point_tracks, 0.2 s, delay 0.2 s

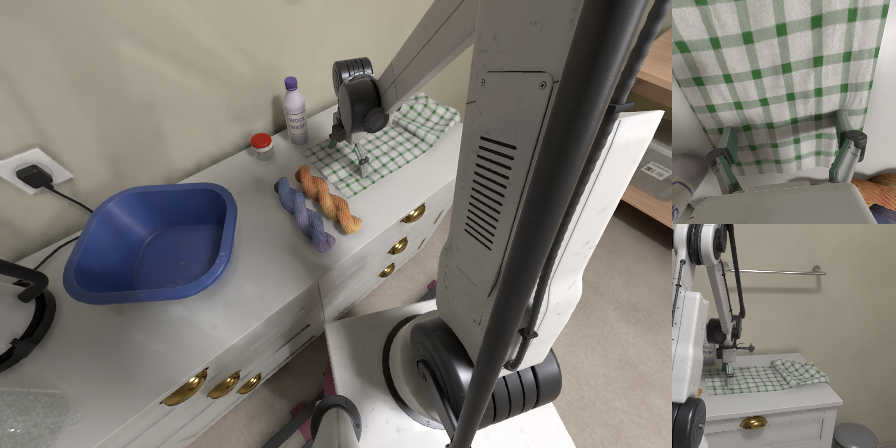R 35 -187 773, 0 52 86, 62 67 -40, 126. Camera 1386, 0 -52 -86
0: (348.5, 127.2, 0.670)
1: (331.6, 147.3, 0.802)
2: (362.9, 175.1, 0.743)

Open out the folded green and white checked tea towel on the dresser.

0: (352.9, 125.5, 0.677)
1: (335.4, 145.7, 0.809)
2: (366.7, 173.1, 0.750)
